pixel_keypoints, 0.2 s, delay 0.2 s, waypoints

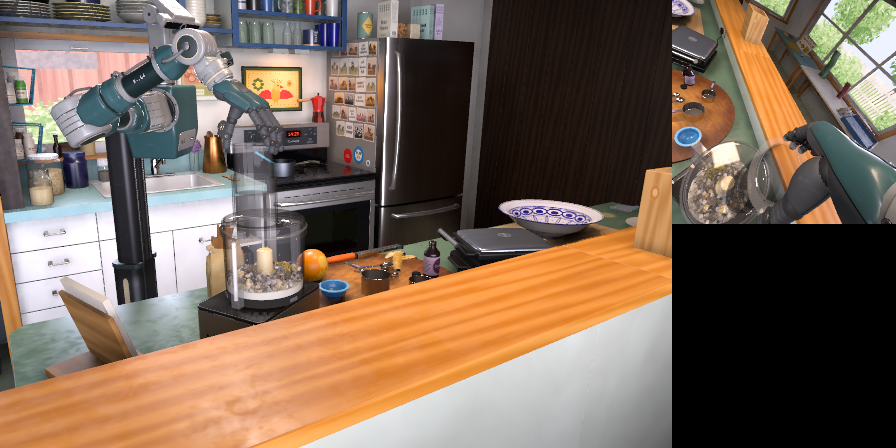R -172 -164 1105, 1 94 33, 97 7 -24, 96, tips 15 -14 122, 22 104 125, 4 97 126, -12 97 122, -28 97 106. Base. Camera 612, 1 -96 -27

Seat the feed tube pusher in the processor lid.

R413292500394380498440382501t499511502i498482504m500495500r500500500l500500501 B500500500
